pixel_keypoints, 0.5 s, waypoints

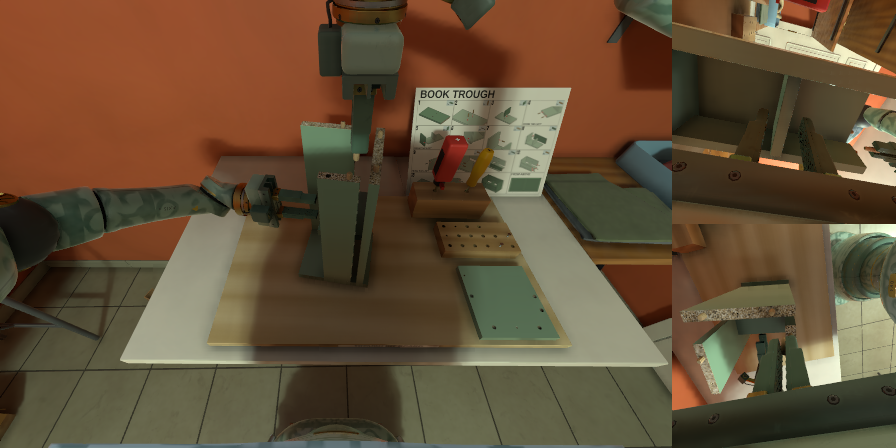R 29 -105 316, 0 64 77, -1 77 -64, 6. L -51 -35 522, 99 11 -10, -1 -64 -77, 35. Base. Head 0 50. Camera 556, 0 -64 -77

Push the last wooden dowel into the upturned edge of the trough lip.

R492226545494385526494399540 L419464500 B500500500
